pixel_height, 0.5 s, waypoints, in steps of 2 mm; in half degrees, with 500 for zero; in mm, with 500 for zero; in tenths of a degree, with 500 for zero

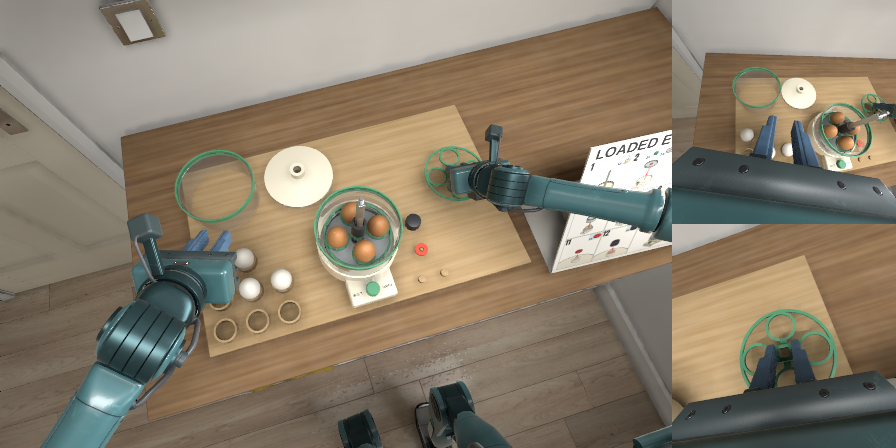R 255 757 419, -12 79 60, 98 0 21, 21. L -185 524 179, 2 70 72, 100 0 -3, 22. Base. Camera 1682, -2 93 36, 100 2 0

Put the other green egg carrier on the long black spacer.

R435155545500514500479 L213239579
